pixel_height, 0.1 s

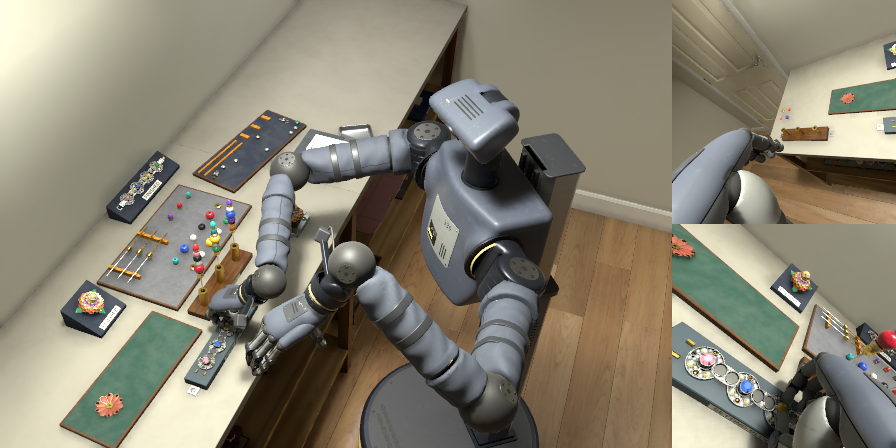R -239 1397 1105, -3 100 1, -93 -3 37, 3, tips 18 33 107, 18 58 108, 6 44 68, -10 41 60, -21 40 54. L -72 1046 782, 0 100 0, 96 0 28, 96, tips 15 12 123, 21 -106 124, 4 -106 125, -13 -107 122, -28 -104 102. Base. Camera 1420, 1 69 72, 100 -1 0

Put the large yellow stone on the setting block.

R226327022500500500499m500500500r500500500l500500500 L287349374 B500500500
